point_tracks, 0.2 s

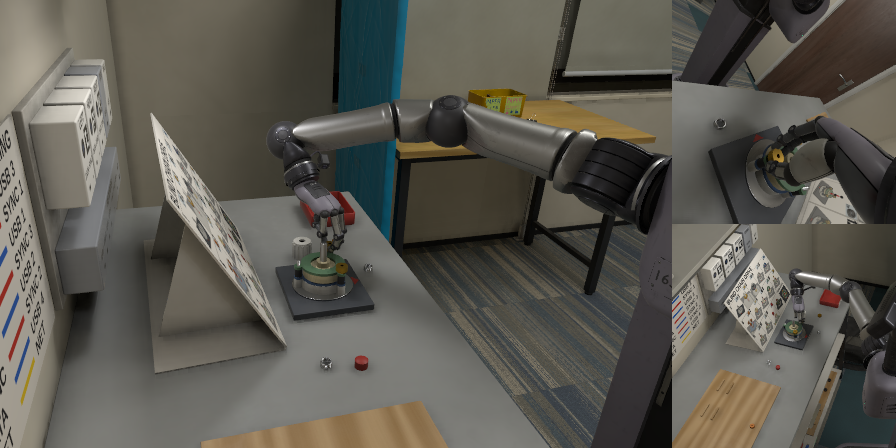R -12 34 1013, 4 94 34, 64 24 -73, 13, tips 13 26 105, 21 51 106, 6 53 106, -9 36 46. Base. Camera 546, 4 -90 -43
0: (325.1, 177.5, 0.972)
1: (322.5, 239.5, 1.025)
2: (334.1, 244.3, 1.001)
3: (0.013, 0.026, 0.105)
4: (0.021, 0.051, 0.106)
5: (0.006, 0.053, 0.106)
6: (-0.009, 0.036, 0.046)
base: (0.000, 0.000, 0.000)

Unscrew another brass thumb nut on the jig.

0: (327.2, 174.2, 0.971)
1: (324.9, 235.8, 1.027)
2: (332.1, 242.6, 0.994)
3: (0.013, 0.024, 0.104)
4: (0.021, 0.055, 0.106)
5: (0.006, 0.056, 0.106)
